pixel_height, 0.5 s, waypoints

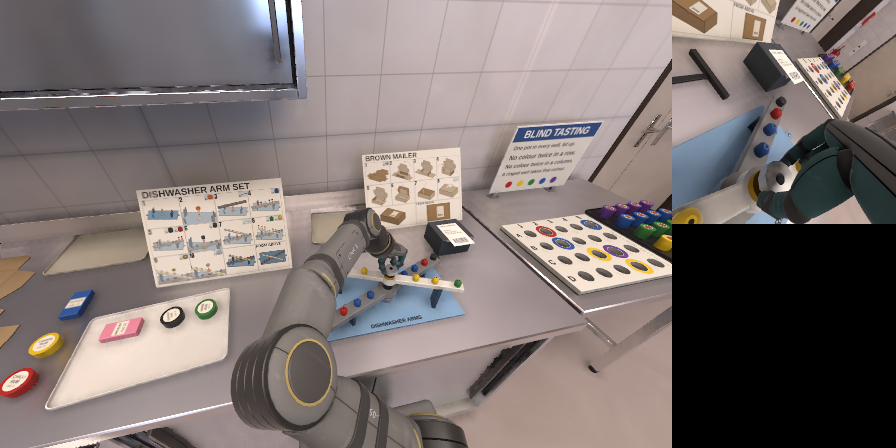R 147 497 452, 0 100 0, 93 0 37, 16, tips 13 21 104, 12 60 106, 5 38 53. Base. Camera 619, 0 61 80, 100 0 0

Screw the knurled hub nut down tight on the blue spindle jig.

R389269121499583499501t500499500i500502500m500500500 B500500500
